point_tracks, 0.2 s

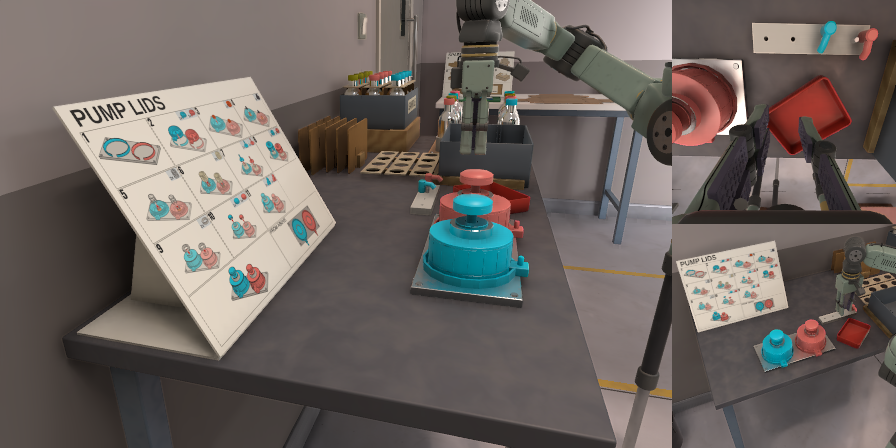R 260 -154 904, 3 94 34, 28 -34 90, 30. Base. Camera 315, -2 -94 -35
0: (477.0, 75.0, 0.863)
1: (472.3, 144.0, 0.882)
2: (472.9, 139.0, 0.927)
base: (0.000, 0.000, 0.000)

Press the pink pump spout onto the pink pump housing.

0: (459.8, 85.2, 0.917)
1: (455.1, 149.9, 0.937)
2: (456.3, 144.8, 0.982)
